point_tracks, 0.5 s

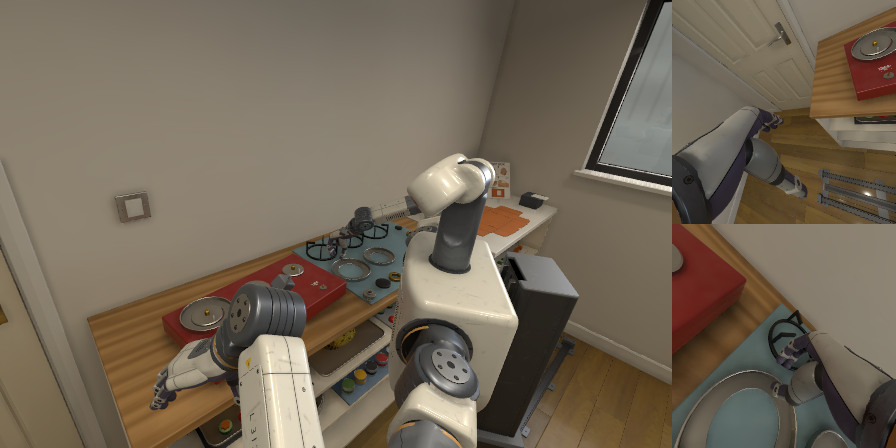R 5 128 1382, -6 90 42, -77 -31 56, 29, tips 15 25 124, 24 68 126, 7 69 125, -10 40 66, -22 39 60. L -192 263 502, -6 90 42, 97 15 -18, 96, tips 15 12 123, 21 -106 124, 4 -106 125, -13 -107 122, -28 -104 102. Base. Camera 754, 6 -90 -42
0: (338.0, 227.9, 1.331)
1: (340.7, 255.7, 1.368)
2: (331.7, 251.5, 1.395)
3: (0.015, 0.025, 0.124)
4: (0.024, 0.068, 0.126)
5: (0.007, 0.069, 0.125)
6: (-0.010, 0.040, 0.066)
7: (-0.022, 0.039, 0.060)
10: (200.4, 336.1, 0.451)
11: (244.4, 405.2, 0.492)
12: (175.4, 386.8, 0.512)
13: (0.015, 0.012, 0.123)
14: (0.021, -0.106, 0.124)
15: (0.004, -0.106, 0.125)
16: (-0.013, -0.107, 0.122)
17: (-0.028, -0.104, 0.102)
base: (0.000, 0.000, 0.000)

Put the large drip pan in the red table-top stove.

0: (337.6, 233.5, 1.340)
1: (339.2, 260.5, 1.381)
2: (332.5, 257.2, 1.401)
3: (0.015, 0.032, 0.124)
4: (0.024, 0.060, 0.126)
5: (0.007, 0.062, 0.125)
7: (-0.021, 0.039, 0.059)
10: (200.5, 336.1, 0.451)
11: (244.4, 405.2, 0.492)
12: (175.4, 386.7, 0.512)
